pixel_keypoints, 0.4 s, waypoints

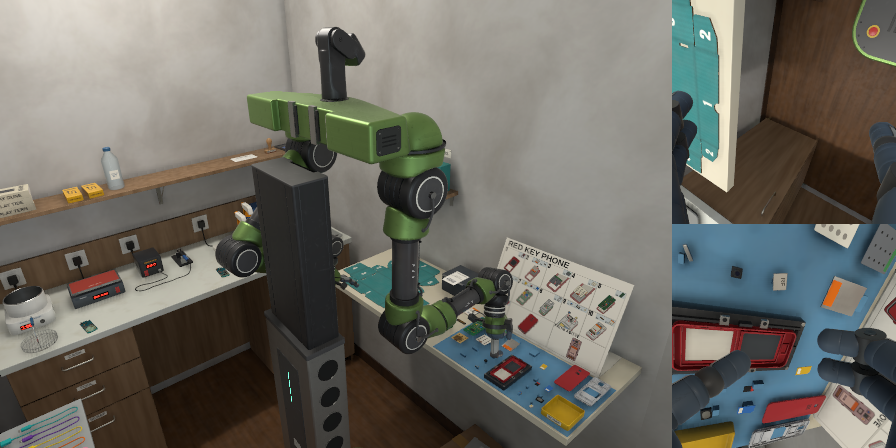R 516 377 1415, 39 73 56, 45 -68 58, 45, tips 0 -32 132, 12 30 133, -12 30 133. L 18 267 1648, 39 67 63, -64 69 -34, 126, tips 0 75 145, 12 -74 147, -12 -74 147. Base. Camera 1931, -6 -91 -41

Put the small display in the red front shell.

R657641515661683524673668502t500507497i500495497m500495497 L491580500491632500517587500 B500500500
